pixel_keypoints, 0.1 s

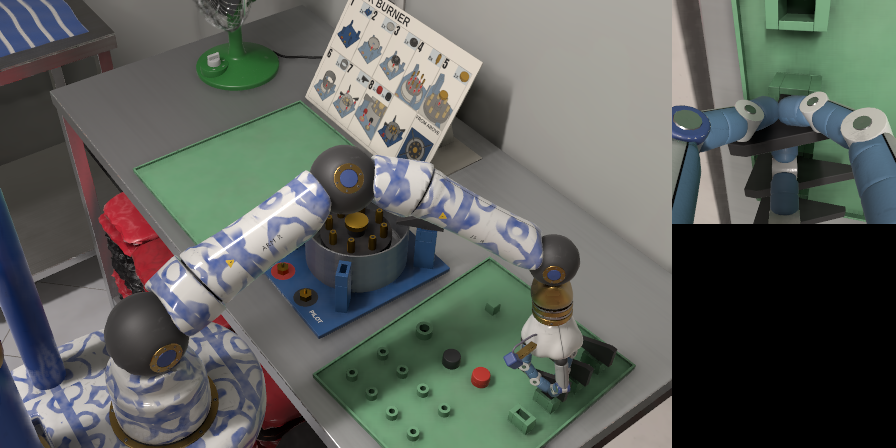R 345 257 1350, 13 82 56, -16 -54 83, 6, tips 0 -12 144, 7 0 144, -13 8 146. Base. Camera 1175, 0 -73 -69

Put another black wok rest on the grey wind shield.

R716640489717731491712719488t500506497i489501495m516488489 B500500500
